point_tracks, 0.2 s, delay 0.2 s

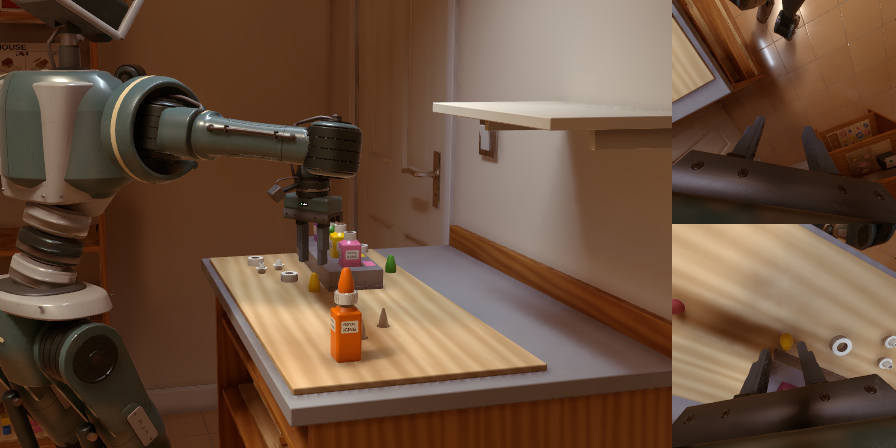R -44 63 1748, 0 98 19, -78 -12 61, 36. L -467 -129 2106, 1 98 19, -92 -7 39, 52. Base. Camera 1320, 0 -98 -18
0: (311.6, 194.5, 1.725)
1: (323.2, 258.0, 1.731)
2: (301.0, 253.8, 1.765)
10: (131.6, 115.7, 2.084)
11: (121.3, 166.8, 2.121)
12: (147.0, 168.2, 2.092)
base: (0.000, 0.000, 0.000)

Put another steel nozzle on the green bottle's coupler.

0: (336.4, 200.7, 1.643)
1: (345.0, 268.1, 1.642)
2: (328.1, 262.3, 1.688)
10: (131.6, 115.6, 2.084)
11: (121.3, 166.8, 2.120)
12: (147.0, 168.2, 2.092)
